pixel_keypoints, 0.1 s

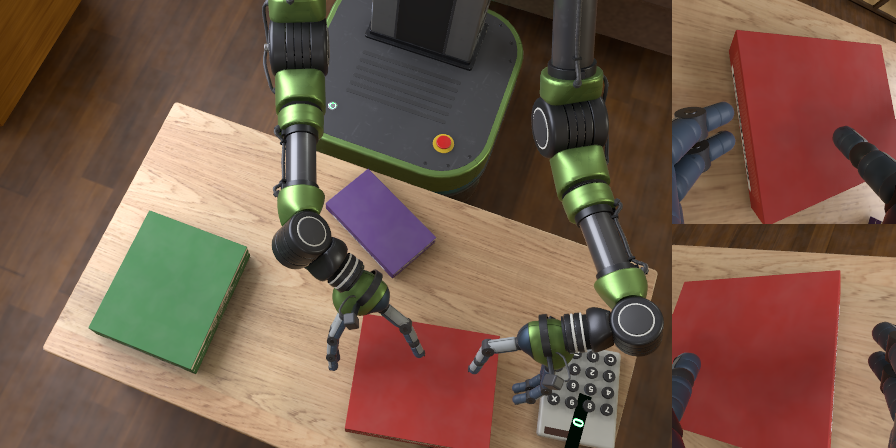R 64 213 1225, 22 89 41, -97 14 22, 125, tips 0 -72 146, 12 71 147, -12 70 147. L 263 252 1206, -52 61 60, -84 -50 -22, 72, tips 0 45 145, 12 -44 146, -12 -44 146. Camera 1760, -1 -36 -93

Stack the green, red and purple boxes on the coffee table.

R524602508t500500500i500500500m500500500 L708675509635711508681751509t500500500i500500500m500500500
